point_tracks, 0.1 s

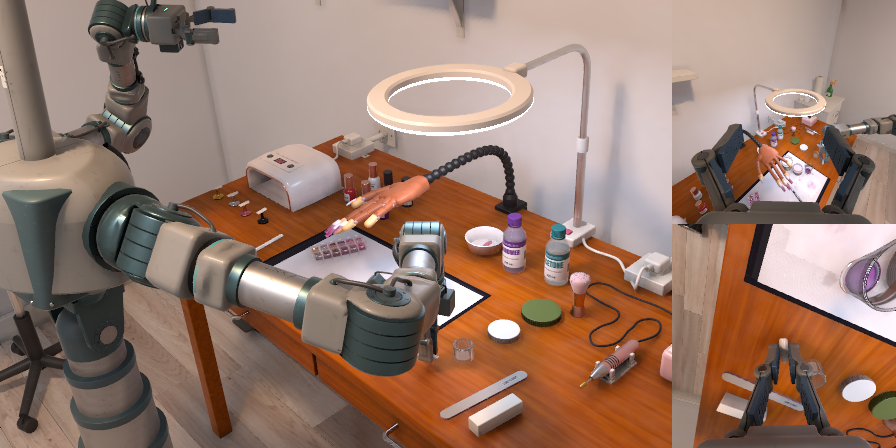R 160 218 1341, 10 86 49, 43 -48 76, 11. L -191 -348 1357, 99 6 -16, -17 54 -82, 96. Base. Camera 915, -10 -86 -50
0: (424.3, 291.7, 1.282)
1: (424.0, 353.9, 1.329)
2: (430.0, 343.1, 1.353)
10: (161.3, 23.4, 1.376)
11: (216.5, 36.1, 1.309)
12: (235.2, 14.2, 1.405)
base: (0.000, 0.000, 0.000)

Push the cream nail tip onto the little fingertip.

0: (422.7, 285.0, 1.276)
1: (422.4, 347.5, 1.324)
2: (428.6, 336.9, 1.347)
